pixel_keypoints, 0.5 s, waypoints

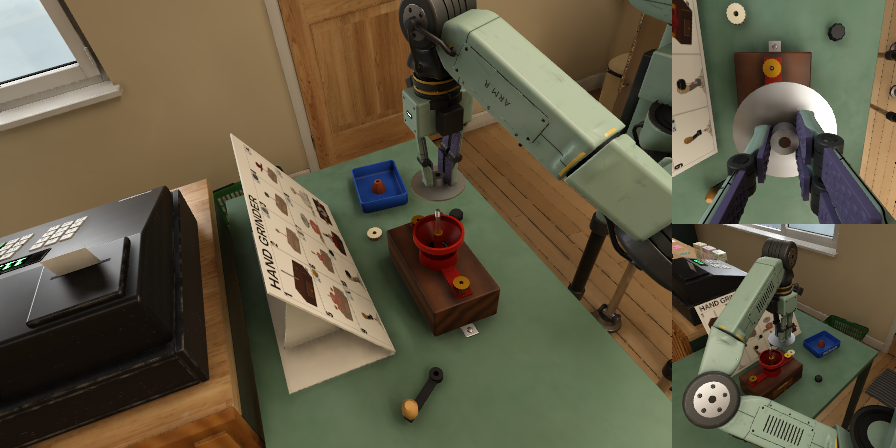R 163 -82 674, 17 70 69, 94 -32 9, 20. Base. Camera 672, -17 -70 -69

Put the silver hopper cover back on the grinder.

R599350464593453469606447466
